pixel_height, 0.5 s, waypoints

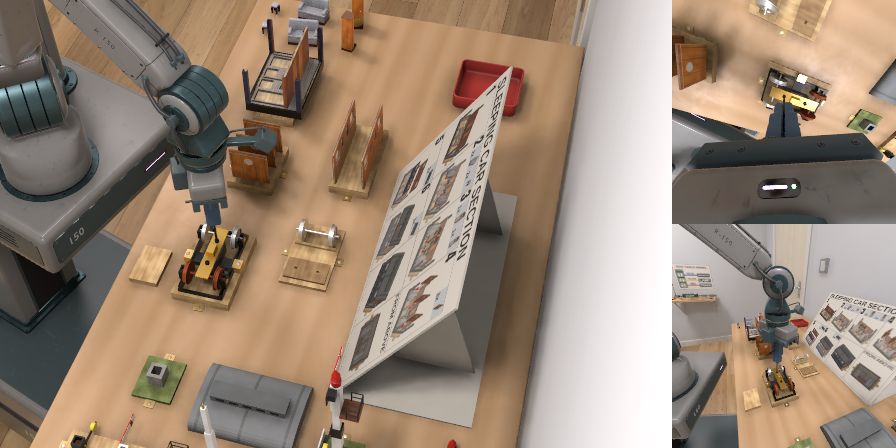R -191 1084 914, 0 100 0, 18 0 -98, 2. Camera 1190, -1 77 64, 100 1 0

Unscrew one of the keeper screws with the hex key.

R212214104500450500498
